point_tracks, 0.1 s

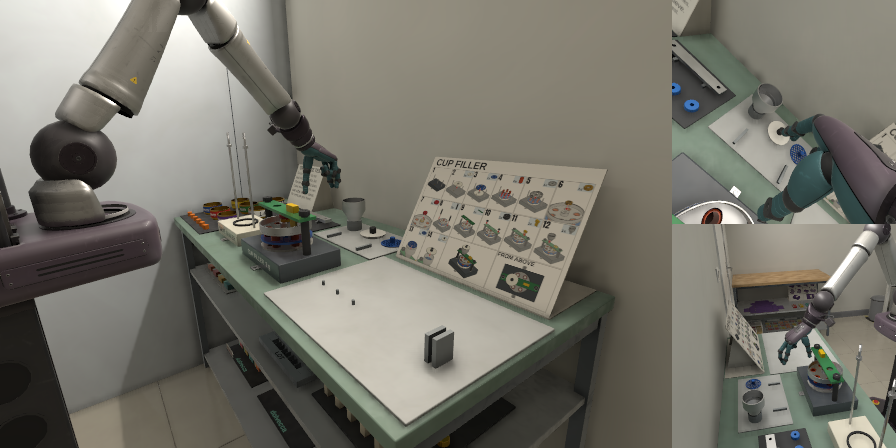R -46 -109 1069, 5 96 28, 73 -23 65, 96, tips 14 -9 124, 23 101 126, 6 103 125, -10 40 64, -21 39 59. Base. Camera 382, -5 -96 -28
0: (316.6, 143.5, 1.035)
1: (303.7, 188.8, 1.031)
2: (333.8, 182.4, 1.106)
3: (0.014, -0.009, 0.124)
4: (0.023, 0.101, 0.126)
5: (0.006, 0.103, 0.125)
6: (-0.010, 0.040, 0.064)
7: (-0.021, 0.039, 0.059)
base: (0.000, 0.000, 0.000)

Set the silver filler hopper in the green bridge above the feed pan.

0: (330.2, 144.8, 1.095)
1: (319.2, 187.8, 1.088)
2: (344.1, 181.4, 1.171)
3: (0.015, -0.009, 0.124)
4: (0.023, 0.102, 0.126)
6: (-0.010, 0.040, 0.066)
